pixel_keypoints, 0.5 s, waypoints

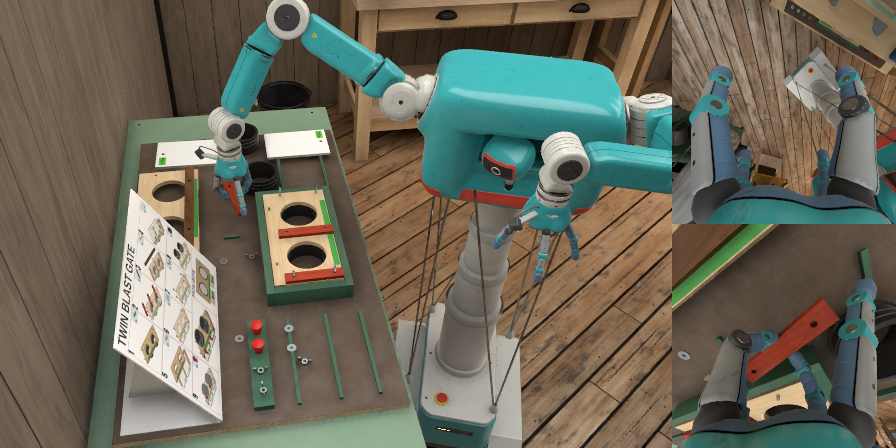R -265 -77 1671, -2 75 67, 91 -26 32, 22, tips 0 -18 123, 85 0 117, 0 17 123, -81 0 120. L 381 48 1222, -2 75 67, -98 -14 13, 126, tips 0 73 123, 73 0 123, 0 -73 123, -73 0 123. Base. Camera 1135, 2 -75 -67

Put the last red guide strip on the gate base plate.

R432374488432436487437427491t500507497i500500500m500490496r504500502 L713464500 B500500501
